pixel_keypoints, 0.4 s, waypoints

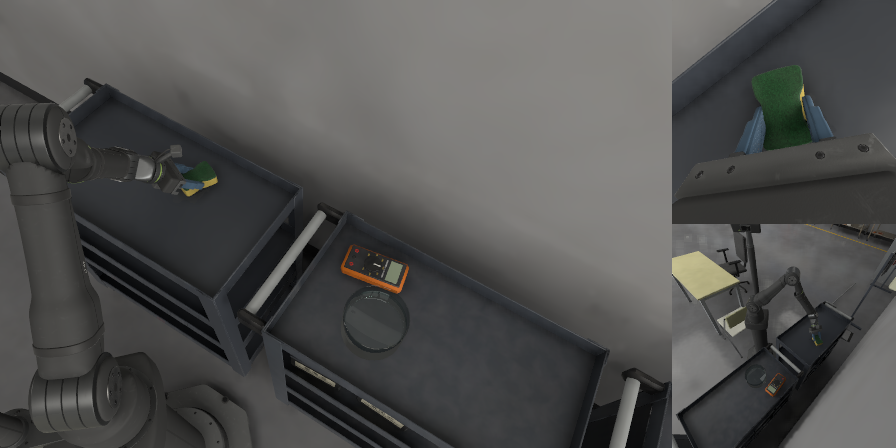R -389 -126 1313, 51 6 86, 58 72 -40, 49. Camera 1102, 6 -52 -85

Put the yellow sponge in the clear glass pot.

R300427491332425491343448493
